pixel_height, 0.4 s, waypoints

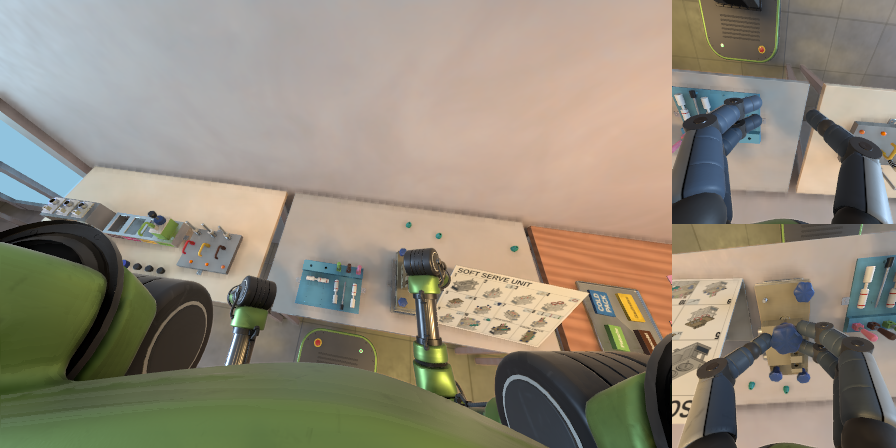R 297 789 206, 0 100 0, -99 0 15, 25, tips 0 -21 144, 12 22 146, -12 21 146. L -263 784 146, 0 100 0, -99 0 16, 48, tips 0 33 145, 12 -32 146, -12 -32 147. Base. Camera 1022, 0 86 51, 100 0 0

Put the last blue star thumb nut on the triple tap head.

R424299170500484499485t500511496i500491497m500491498 L256305238t500500500i500500500m500500500 B500500500
